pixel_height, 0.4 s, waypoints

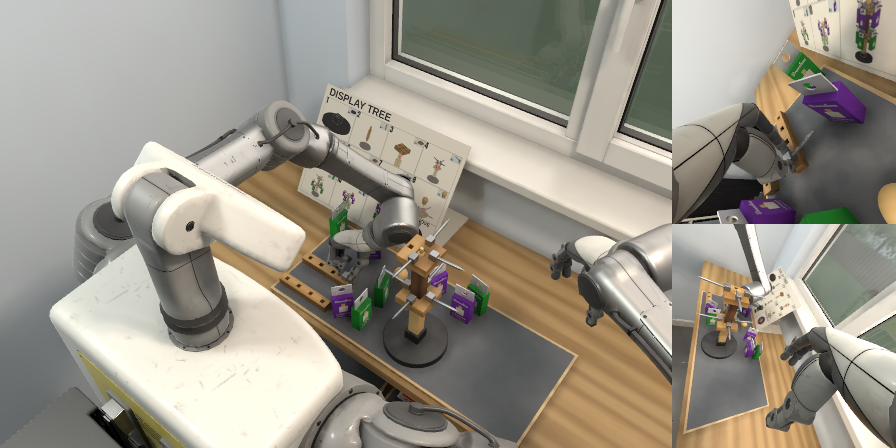R 345 839 634, 0 100 0, -18 0 98, 82, tips 11 2 134, 26 99 135, 7 100 135, -11 43 71. L -31 1144 943, -21 95 -24, 78 1 -62, 2, tips 16 -37 135, 17 -62 136, 7 -47 79, -11 -43 70. Base. Camera 1192, -3 72 69, 100 5 0

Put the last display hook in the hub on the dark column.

R574294352t500499500i500500500m500500500r500500500 L344262084500499500498t501487496i502514495m500500496r500500496 B500500500
